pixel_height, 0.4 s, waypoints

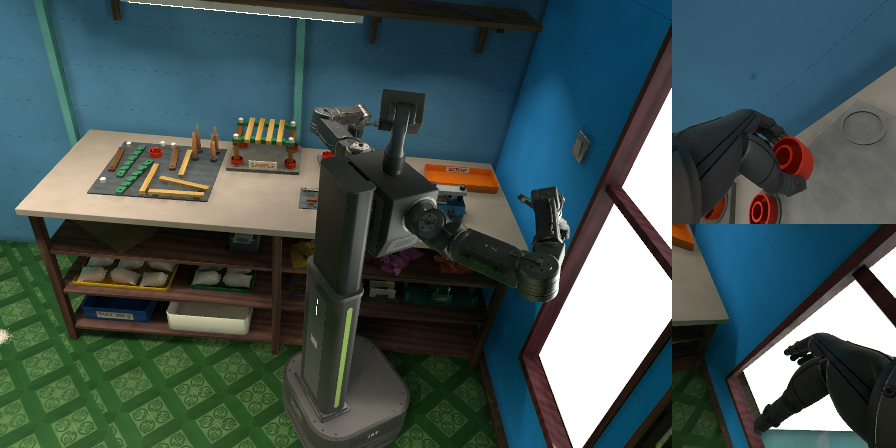R 724 908 1224, 0 100 0, 88 0 48, 81, tips 13 -10 103, 18 89 104, 3 90 105, -11 90 102, -24 88 86. L 187 1070 2102, 0 100 0, 8 0 -100, 49, tips 12 -6 104, 18 -67 105, 3 -68 105, -11 -62 102, -23 -63 92. Base. Camera 1184, 5 59 80, 100 -8 0

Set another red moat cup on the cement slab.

R545238276500500500500 L374148071500511500485t500488499i500507499m500504499r500501500l500500500 B500500500
